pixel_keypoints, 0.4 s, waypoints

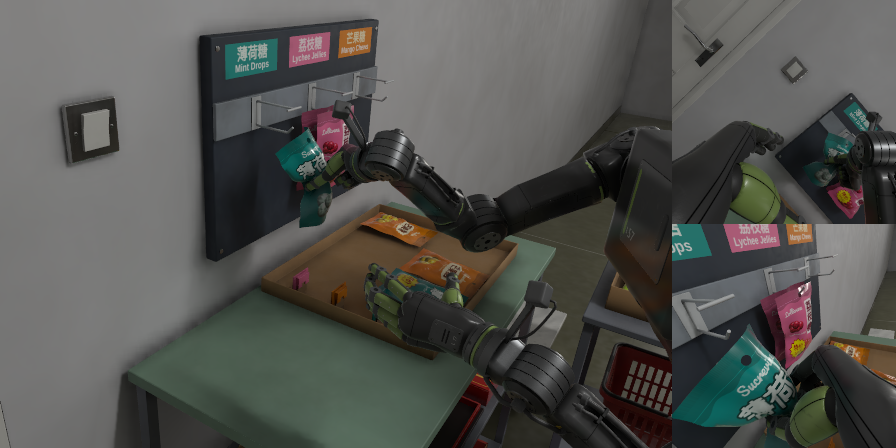R -38 -83 1106, -73 44 52, 29 -48 83, 10, tips 15 26 124, 16 57 125, 7 43 72, -10 41 64, -21 40 58. L 111 75 841, -14 -44 89, 98 9 19, 96, tips 15 12 123, 21 -106 124, 4 -106 125, -13 -107 122, -28 -104 102. Base. Camera 699, 6 -91 -41

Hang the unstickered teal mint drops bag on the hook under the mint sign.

R515369499465419503471413499t501503499i500498500m499500500r500500499l500500499 L600651500614581500537572500 B500500500
